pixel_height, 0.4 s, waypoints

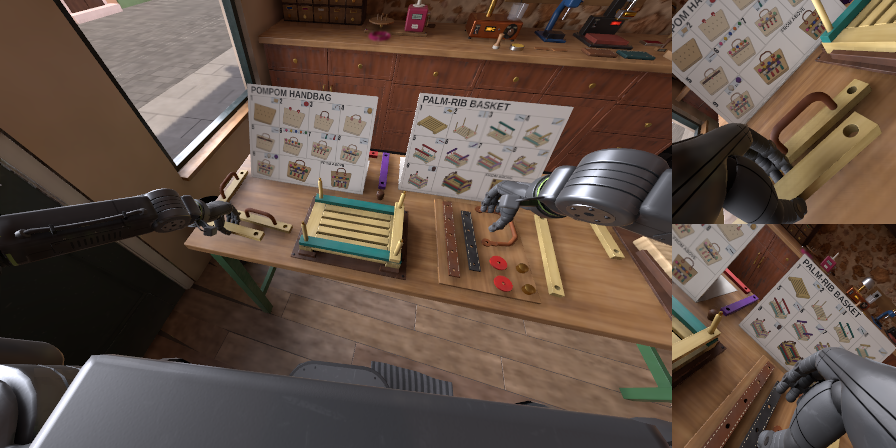R 316 359 286, -1 100 0, 18 0 98, 38, tips 12 14 104, 18 65 106, 3 65 105, -11 65 102, -24 67 92. L -300 523 379, 0 100 0, -32 0 -95, 22, tips 13 -21 104, 18 -55 106, 3 -56 105, -10 -55 102, -23 -52 92. Base. Camera 571, 0 80 60, 100 0 0

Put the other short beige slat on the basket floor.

R489216212500500500499t500500500l500500500 L253209110500561499485t499488498i500508498m500502500r500500501 B500500500
